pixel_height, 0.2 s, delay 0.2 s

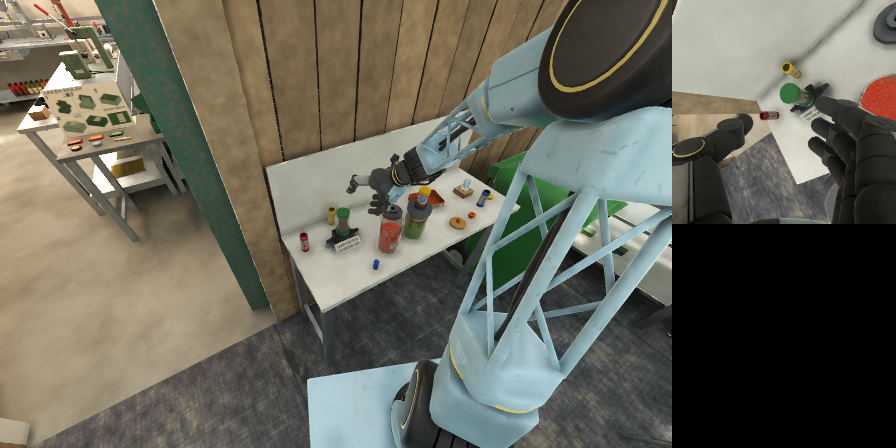R 97 565 683, -45 77 45, 84 54 -9, 74, tips 0 -52 176, 30 46 178, 0 46 178, -30 46 178. Camera 877, 0 71 70, 100 0 0

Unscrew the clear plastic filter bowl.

R359193312479523499500t500502500i500502500m500502500r500502500
